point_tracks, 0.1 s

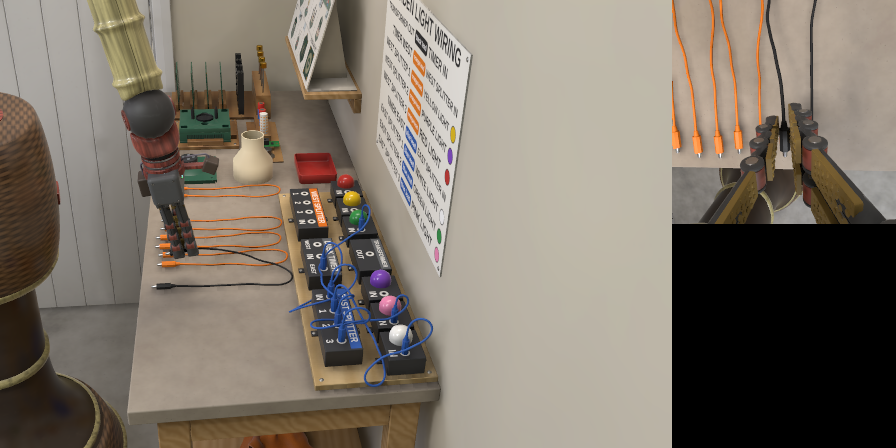R -278 38 1392, 9 78 62, 15 60 -79, 10. Base. Camera 831, 5 -86 -51
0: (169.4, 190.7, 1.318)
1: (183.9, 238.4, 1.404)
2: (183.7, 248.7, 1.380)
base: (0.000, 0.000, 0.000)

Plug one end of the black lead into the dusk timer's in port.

0: (180.9, 182.4, 1.301)
1: (206.5, 225.9, 1.391)
2: (206.9, 235.9, 1.370)
